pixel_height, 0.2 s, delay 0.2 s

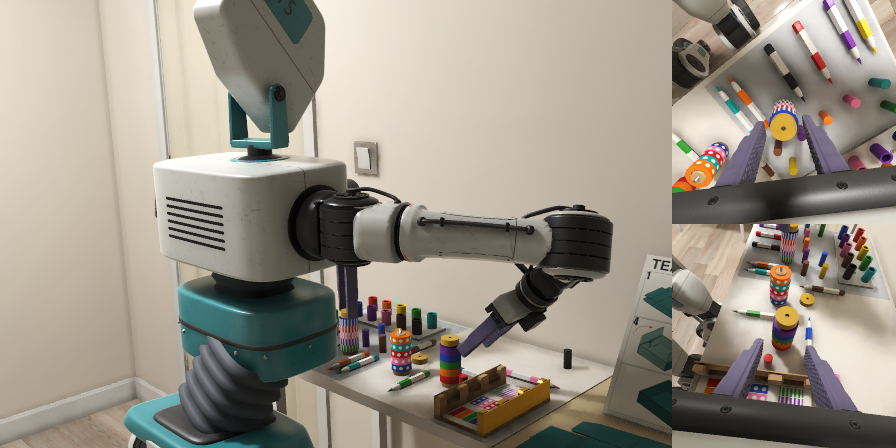R 246 517 1351, -47 71 53, 74 0 67, 58. L 6 516 1592, 0 100 0, -26 1 96, 51. Base. Camera 618, -1 20 98, 100 4 0

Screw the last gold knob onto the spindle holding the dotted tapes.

R475343100500500500500 L356295134500480501500 B500500500
